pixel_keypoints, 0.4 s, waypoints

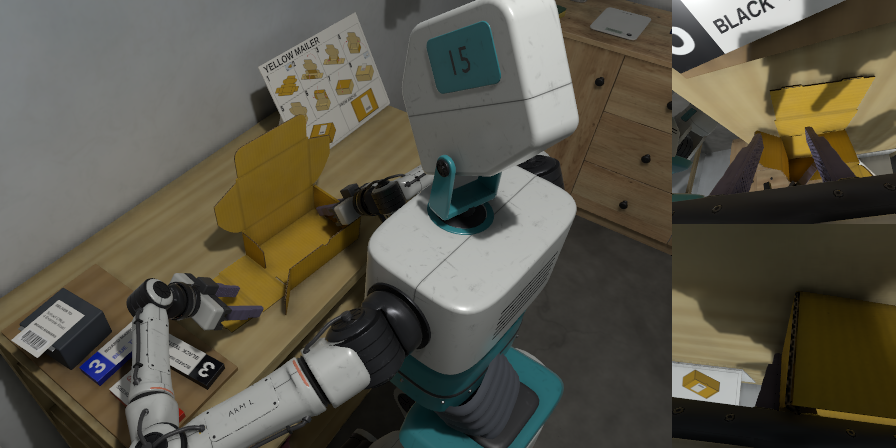R -29 -38 1461, -56 7 83, -69 51 -51, 9. L -194 164 1212, 50 12 86, -72 -49 48, 66. Base. Camera 1025, 0 -71 -70

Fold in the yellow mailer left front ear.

R515472503489474501485481504 L408664468432640471460677469 B500500500
